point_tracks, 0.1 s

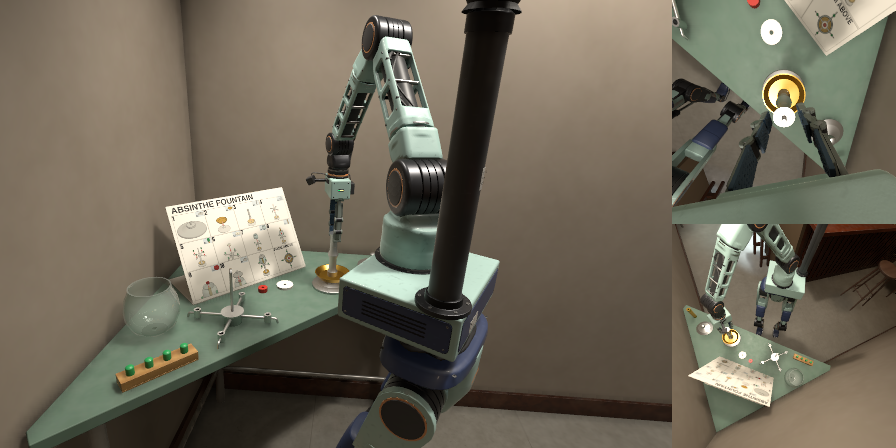R -3 26 1271, -5 93 35, -23 -36 91, 46. Base. Camera 658, 5 -94 -35
0: (335.8, 195.1, 1.229)
1: (336.3, 235.2, 1.242)
2: (331.7, 227.4, 1.301)
base: (0.000, 0.000, 0.000)

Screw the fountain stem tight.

0: (336.0, 195.1, 1.229)
1: (340.6, 234.6, 1.248)
2: (327.6, 228.0, 1.295)
